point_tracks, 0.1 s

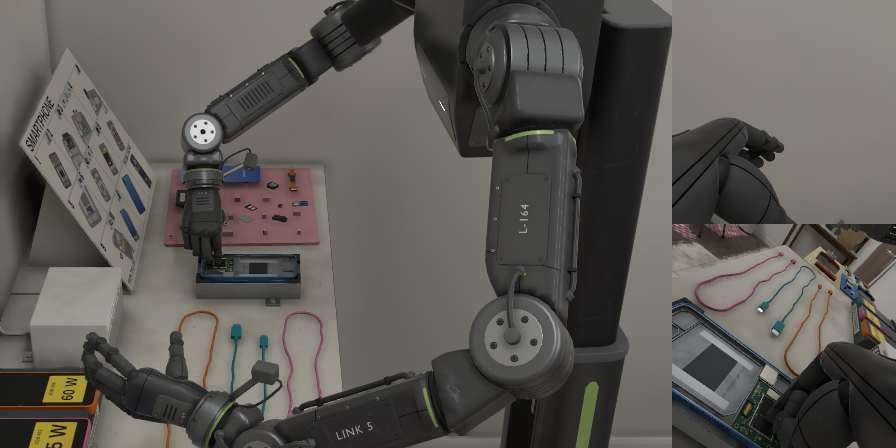R -194 58 1819, 6 88 48, 1 48 -88, 0, tips 18 36 68, 15 37 103, 5 37 63, -8 34 56, -19 33 50. L -225 131 1254, -42 -59 69, 85 0 52, 81, tips 13 10 103, 18 -89 104, 3 -89 105, -11 -90 102, -24 -88 86. Base. Camera 971, 3 -88 -48
0: (207.0, 192.9, 1.761)
1: (215.8, 255.6, 1.827)
2: (214.8, 261.8, 1.810)
3: (0.018, 0.036, 0.068)
4: (0.015, 0.037, 0.103)
5: (0.005, 0.037, 0.063)
6: (-0.008, 0.034, 0.056)
7: (-0.019, 0.033, 0.050)
10: (168.7, 415.9, 1.171)
11: (175.9, 337.7, 1.280)
12: (90.9, 342.4, 1.228)
13: (0.013, 0.010, 0.103)
14: (0.018, -0.089, 0.104)
15: (0.003, -0.089, 0.105)
16: (-0.011, -0.090, 0.102)
17: (-0.024, -0.088, 0.086)
base: (0.000, 0.000, 0.000)

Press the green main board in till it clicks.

0: (207.0, 187.1, 1.760)
1: (215.7, 250.0, 1.826)
2: (214.7, 256.2, 1.808)
3: (0.018, 0.038, 0.068)
4: (0.013, 0.044, 0.106)
5: (0.005, 0.036, 0.063)
10: (167.1, 414.9, 1.172)
11: (174.5, 336.9, 1.281)
12: (89.5, 341.7, 1.229)
